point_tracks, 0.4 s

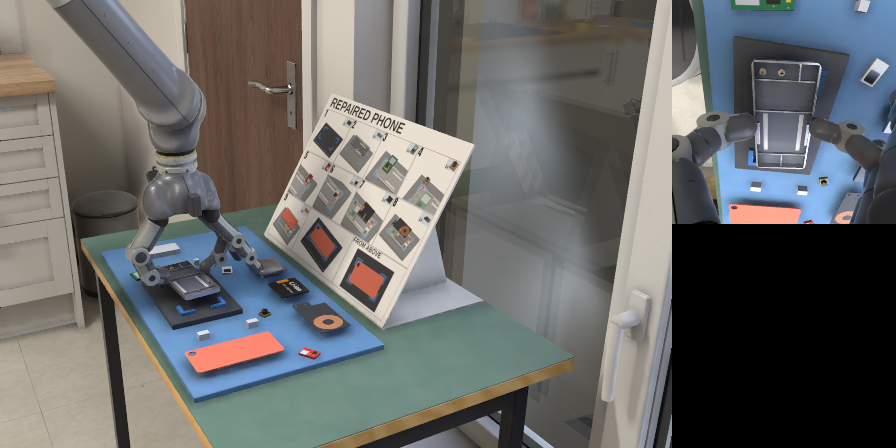R -237 81 1193, 0 93 37, 83 -21 52, 48, tips 0 -37 159, 30 107 170, 0 34 161, -30 107 170. Base. Camera 553, 0 -93 -36
0: (179.2, 203.2, 1.148)
1: (164.9, 279.7, 1.175)
2: (205.0, 269.2, 1.211)
3: (0.000, -0.037, 0.159)
4: (0.030, 0.107, 0.170)
5: (0.000, 0.034, 0.161)
6: (-0.030, 0.107, 0.170)
base: (0.000, 0.000, 0.000)

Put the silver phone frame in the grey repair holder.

0: (180.7, 208.1, 1.141)
1: (170.6, 283.4, 1.174)
2: (203.0, 276.1, 1.197)
3: (0.000, -0.034, 0.157)
5: (0.000, 0.029, 0.159)
